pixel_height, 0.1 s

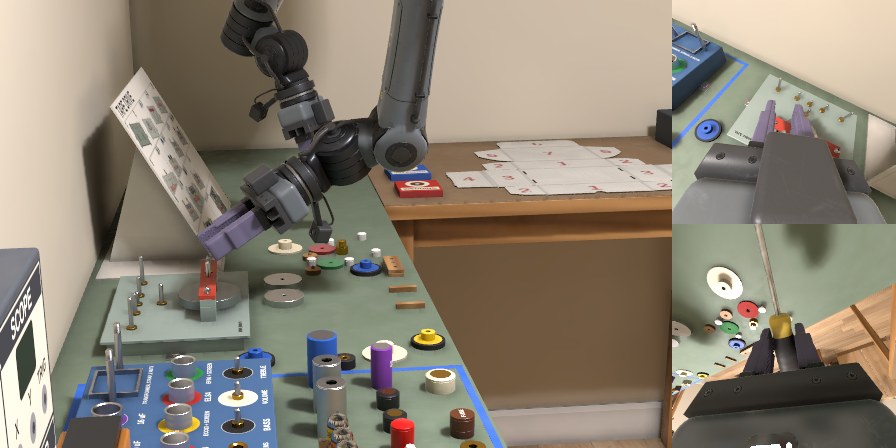R -26 413 1781, 32 94 -13, 37 0 93, 31. L -165 407 1361, -81 49 -32, -39 -4 92, 26. Base. Camera 526, 0 27 96, 100 2 0

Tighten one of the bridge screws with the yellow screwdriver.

R316166128491523481469 L215225136504535483526 B500500500
